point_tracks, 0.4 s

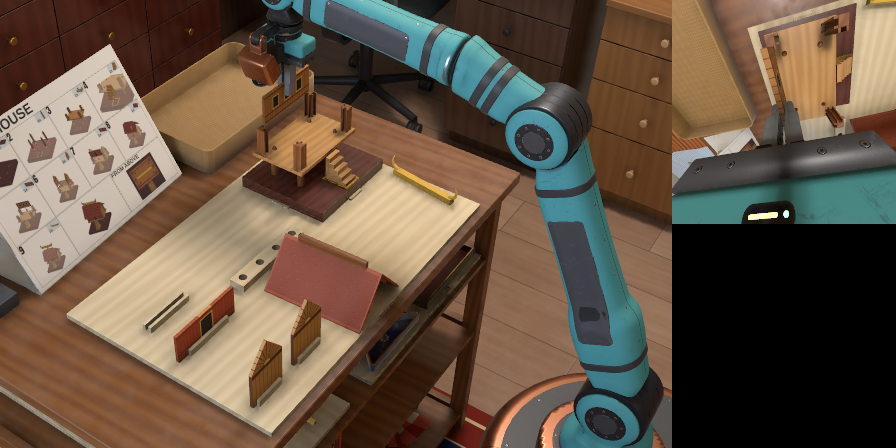R -98 -270 1947, -2 76 65, 83 38 -42, 5. Base. Camera 2116, 2 -76 -64
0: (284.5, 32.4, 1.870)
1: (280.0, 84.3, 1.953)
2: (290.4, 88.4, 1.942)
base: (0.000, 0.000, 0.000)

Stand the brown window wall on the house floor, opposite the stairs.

0: (284.6, 36.2, 1.875)
1: (281.1, 88.2, 1.957)
2: (289.4, 91.5, 1.948)
